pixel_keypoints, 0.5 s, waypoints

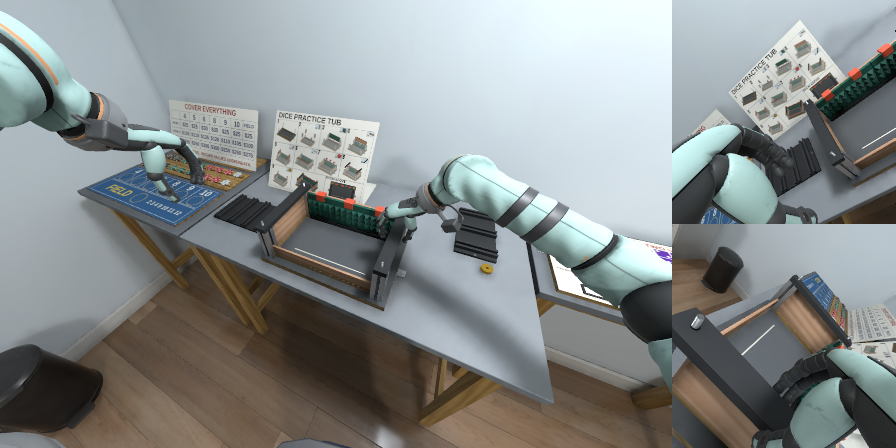R 140 28 537, 3 73 68, -90 -28 34, 37, tips 13 14 104, 20 64 105, 5 63 105. L -250 -62 371, 4 74 67, -20 66 -72, 40, tips 13 -13 105, 20 -65 106, 6 -66 106. Base. Camera 516, -3 -74 -67

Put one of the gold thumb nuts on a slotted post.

R567446476572515477545504483t500498500i500502500m500502500 L305325501335459495362428505t500500500i500500500
